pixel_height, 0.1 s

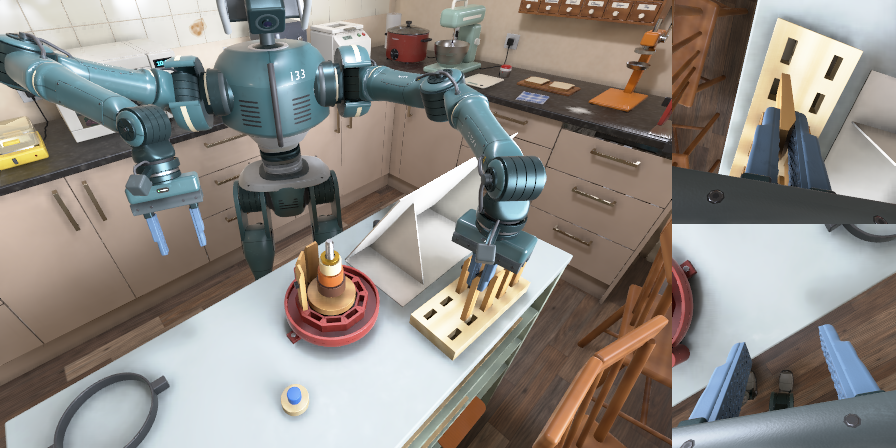R -289 414 468, 11 95 -29, -94 0 -35, 55. L 241 462 410, 0 100 0, -70 0 71, 9. Base. Camera 617, -1 63 78, 100 2 0

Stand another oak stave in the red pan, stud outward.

R182242203 L457280171500469500491 B500500500
